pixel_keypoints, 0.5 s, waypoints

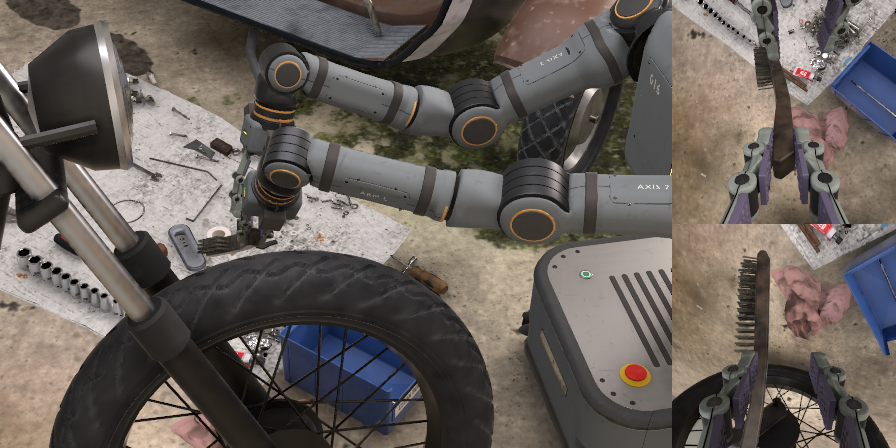R -130 -29 1780, -22 91 36, 91 6 41, 45. L -123 12 1673, -28 44 85, 96 10 27, 16. Camera 1576, -1 -75 -66

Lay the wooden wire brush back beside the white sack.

R422406486386510485425515484 L435458500424511499410510501
